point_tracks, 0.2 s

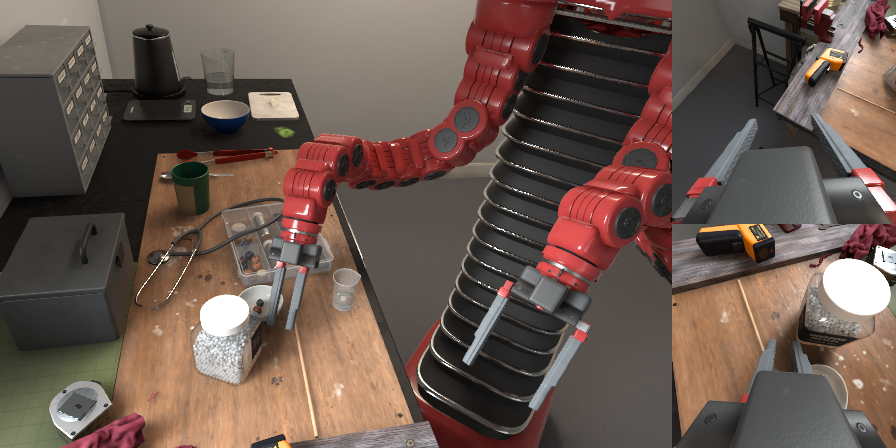R -93 164 817, -21 98 -4, -97 -20 15, 23. L 211 192 603, -49 87 4, -73 -44 53, 80. Camera 1489, 7 -81 -58
0: (295.2, 250.0, 0.822)
1: (292.2, 321.9, 0.814)
2: (268.5, 316.2, 0.820)
10: (551.5, 293.5, 0.597)
11: (467.8, 352.7, 0.629)
12: (540.4, 401.1, 0.576)

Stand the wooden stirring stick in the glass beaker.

0: (298.0, 261.9, 0.795)
1: (303.5, 335.9, 0.790)
2: (277.8, 333.4, 0.790)
10: (551.6, 293.8, 0.597)
11: (467.9, 353.0, 0.629)
12: (540.5, 401.4, 0.576)
